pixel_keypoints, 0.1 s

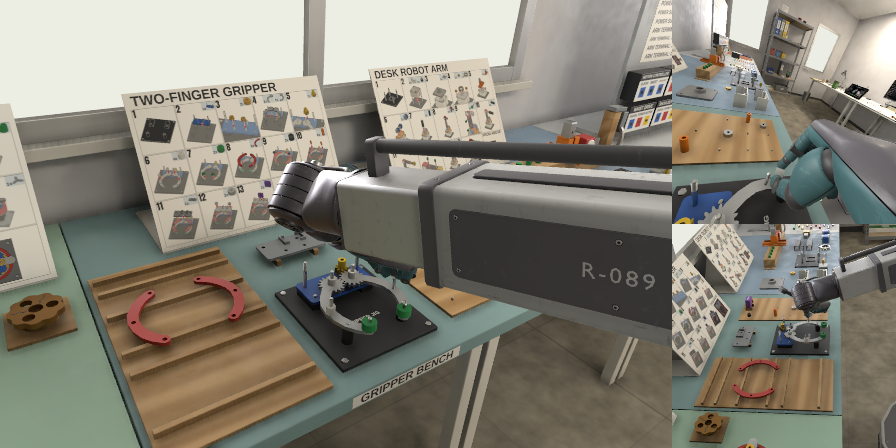R 89 70 777, 11 63 77, 99 -11 -5, 0, tips 15 36 122, 16 60 122, 6 33 78, -9 30 71, -18 31 63. Base. Camera 510, 5 -88 -48

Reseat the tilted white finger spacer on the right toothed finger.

R559480514549567499564563504t500504498i500496499m500500500r500500499l501500501 B500500500
